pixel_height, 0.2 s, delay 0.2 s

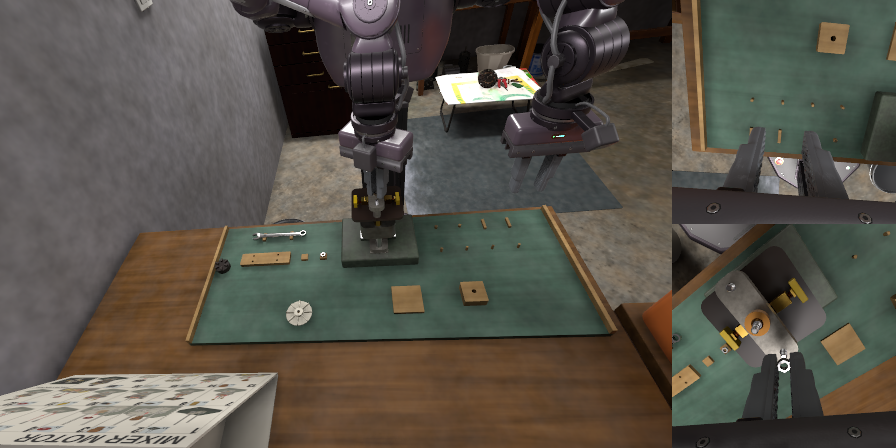R 24 403 444, -1 100 0, 84 1 -54, 9. L 274 394 413, 0 100 0, -100 0 3, 30. Base. Camera 623, -9 74 67, 99 13 0

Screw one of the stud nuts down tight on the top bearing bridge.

R376190216499498499498 L526182230 B500500500
